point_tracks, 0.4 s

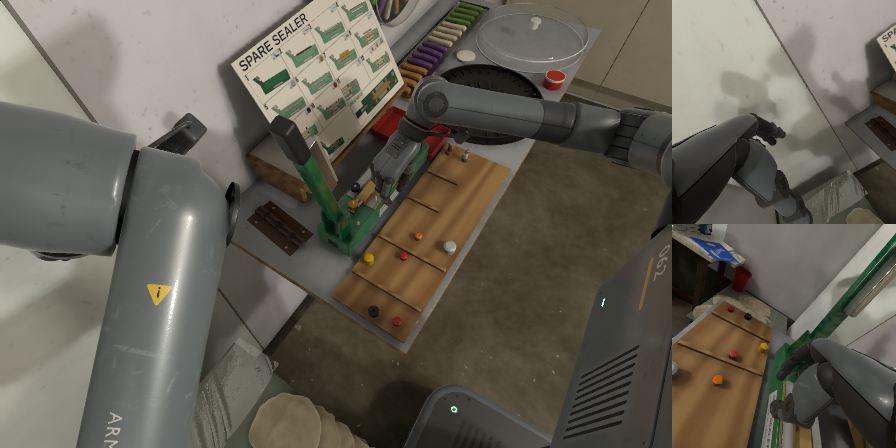R 126 -69 889, 6 57 82, -78 54 -33, 16, tips 16 24 123, 25 68 125, 6 45 70, -13 41 62. L -220 29 419, 7 55 83, 85 41 -34, 96, tips 17 13 122, 29 -106 123, 6 -107 125, -18 -107 121. Base. Camera 1660, -7 -55 -83
0: (395.7, 153.2, 0.791)
1: (397.8, 187.7, 0.895)
2: (386.0, 196.0, 0.884)
3: (0.016, 0.024, 0.123)
4: (0.025, 0.068, 0.125)
5: (0.006, 0.045, 0.070)
6: (-0.013, 0.041, 0.062)
10: (49.1, 176.6, 0.319)
11: (163.8, 276.2, 0.399)
12: (89.7, 228.2, 0.439)
13: (0.017, 0.013, 0.122)
14: (0.029, -0.106, 0.123)
15: (0.006, -0.107, 0.125)
16: (-0.018, -0.107, 0.121)
base: (0.000, 0.000, 0.000)

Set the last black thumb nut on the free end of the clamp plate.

0: (386.8, 193.5, 0.751)
1: (389.6, 223.6, 0.857)
2: (379.2, 234.5, 0.843)
4: (0.025, 0.069, 0.125)
5: (0.006, 0.043, 0.074)
6: (-0.013, 0.040, 0.066)
10: (49.2, 176.5, 0.319)
11: (163.8, 276.1, 0.399)
12: (89.7, 228.1, 0.439)
